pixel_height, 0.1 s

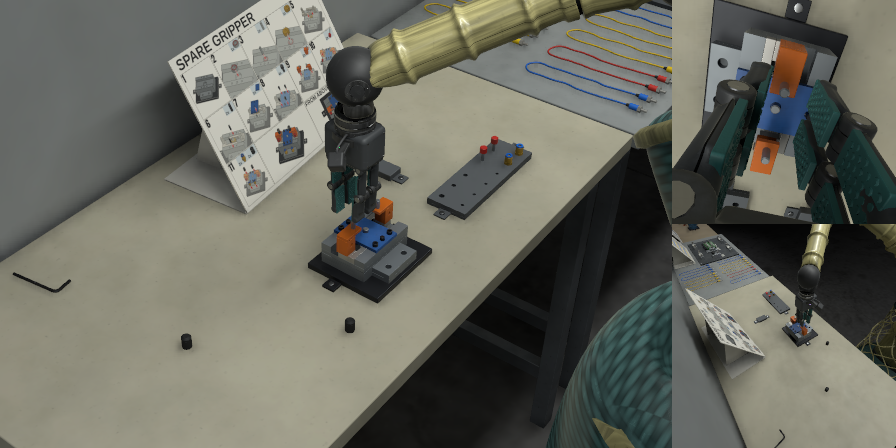R 32 1022 1323, 0 100 1, -77 0 64, 28. Base. Camera 1164, 0 63 78, 100 0 0

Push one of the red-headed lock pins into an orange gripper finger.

R372183147501511497500 B500500500
